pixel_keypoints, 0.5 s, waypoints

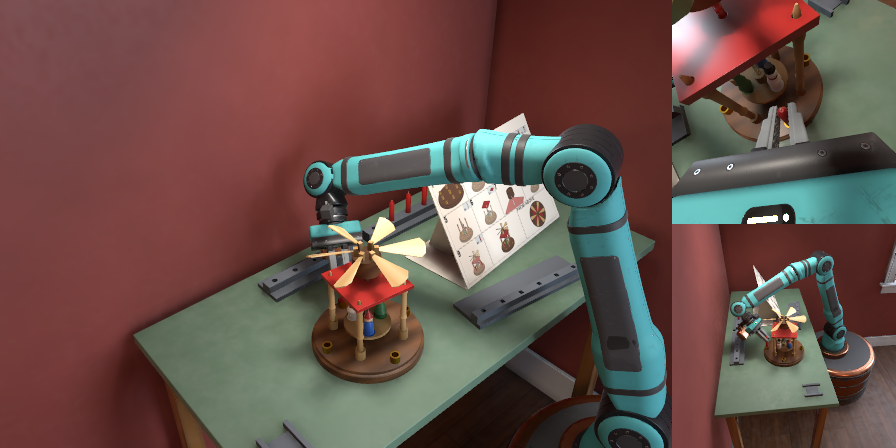R 13 119 1359, 15 96 -22, -99 12 -12, 13. Camera 961, -4 -83 -56

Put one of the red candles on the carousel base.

R497508505511586505499588506
